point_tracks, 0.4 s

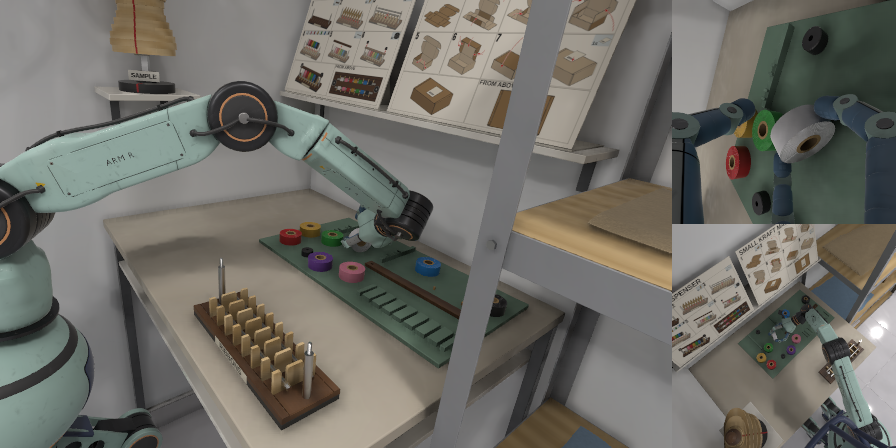R 61 19 1007, -30 14 94, 9 99 -11, 59, tips 0 -37 146, 34 18 146, -34 18 147. Base. Camera 450, 8 -92 -37
0: (379.4, 224.1, 0.894)
1: (358.1, 214.6, 1.012)
2: (361.2, 246.7, 1.003)
3: (0.000, -0.037, 0.146)
4: (0.034, 0.018, 0.146)
5: (-0.034, 0.018, 0.147)
base: (0.000, 0.000, 0.000)

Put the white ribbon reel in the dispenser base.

0: (374.6, 216.8, 0.868)
1: (352.9, 208.7, 0.985)
2: (356.3, 241.1, 0.976)
4: (0.033, 0.018, 0.146)
5: (-0.033, 0.018, 0.146)
